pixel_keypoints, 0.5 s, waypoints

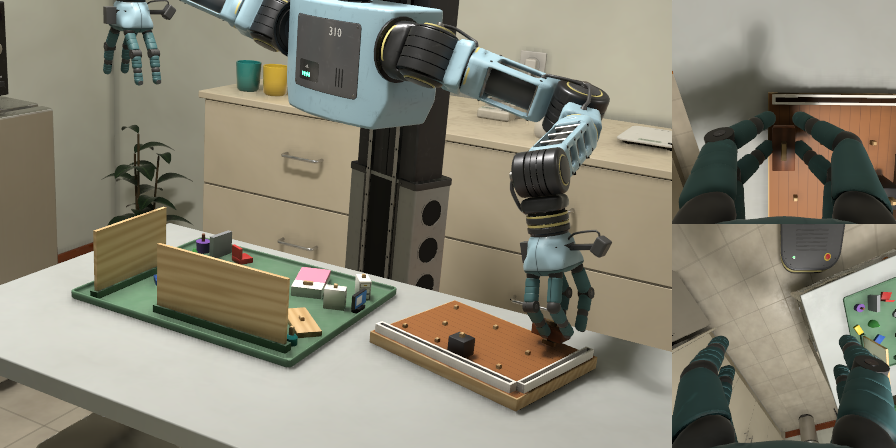R -390 -290 1745, -6 95 31, 63 28 -73, 112, tips 19 -66 131, 19 66 131, -19 66 131, -19 -66 131. L 325 144 1312, 16 98 9, -71 18 -68, 17, tips 19 16 131, 19 -17 131, -19 -18 132, -19 18 132. Base. Camera 577, 6 -95 -31

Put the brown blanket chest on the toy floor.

R296177500281265500312281500 L711532502716660501731648503t500500500i500500500m500523490r500477490 B500500500
